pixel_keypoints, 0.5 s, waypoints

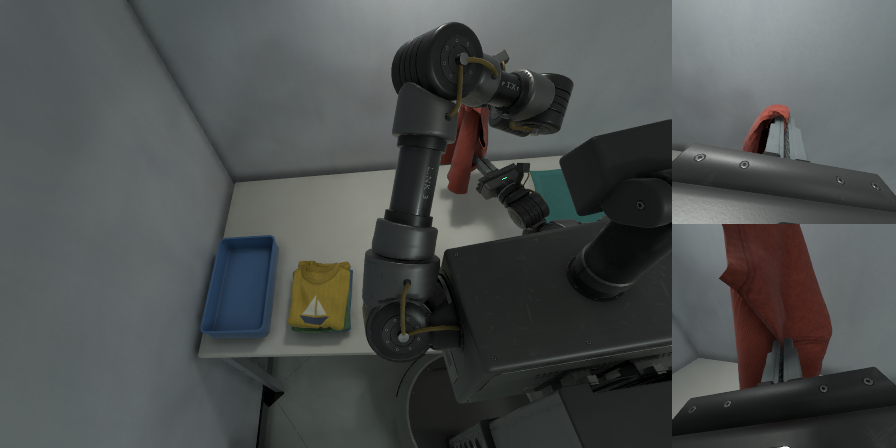R 407 -185 1052, -40 -73 55, 91 -41 12, 2. L 356 -349 862, 6 -66 75, 99 -6 -13, 4. Base. Camera 1074, -14 -55 -83

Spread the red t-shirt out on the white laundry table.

R670441493640402497644399496 L663305496653274498639278499 B500500500
